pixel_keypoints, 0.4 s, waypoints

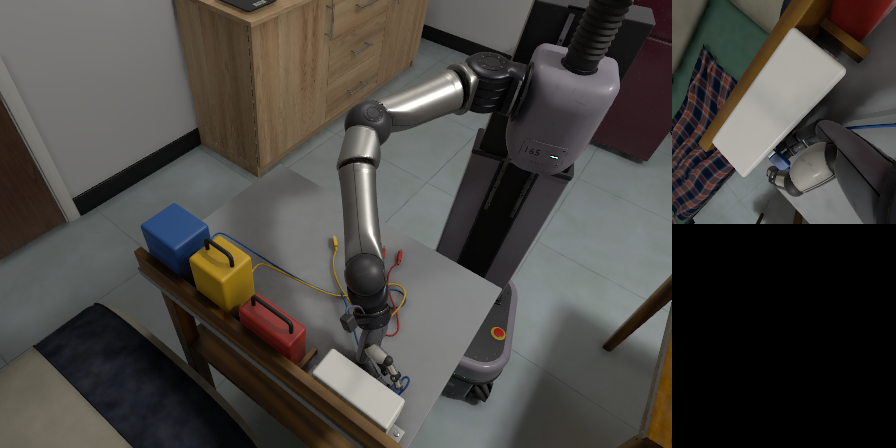R 95 281 769, 55 79 -27, -44 55 71, 22, tips 11 25 102, 15 60 107, 1 58 108, -8 34 55. Base. Camera 788, 7 -68 -73

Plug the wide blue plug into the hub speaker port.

R513586510560664507545679513t499494502i501500498m503503498r500500500 B500500500
